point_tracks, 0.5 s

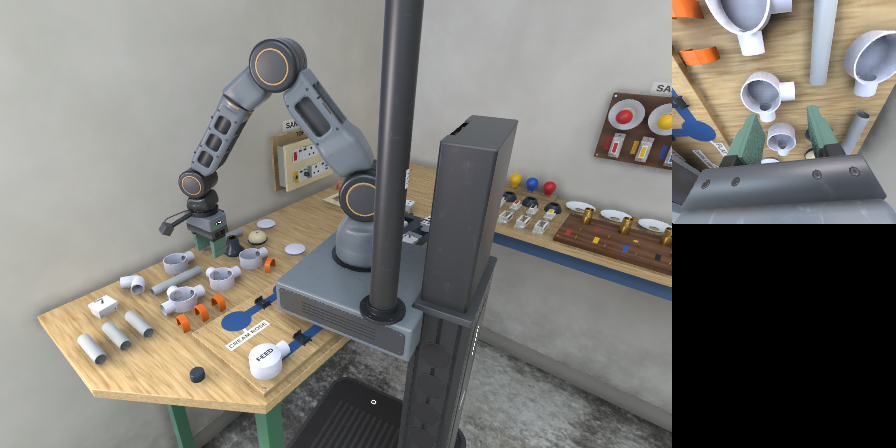R -326 61 1023, 1 88 47, -82 -26 50, 54. Base. Camera 626, 0 -89 -46
0: (202.4, 204.8, 0.966)
1: (219.5, 250.6, 1.004)
2: (200.8, 242.4, 1.041)
base: (0.000, 0.000, 0.000)

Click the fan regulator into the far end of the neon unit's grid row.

0: (138.8, 218.4, 0.900)
1: (159.6, 266.9, 0.938)
2: (141.2, 257.7, 0.974)
base: (0.000, 0.000, 0.001)
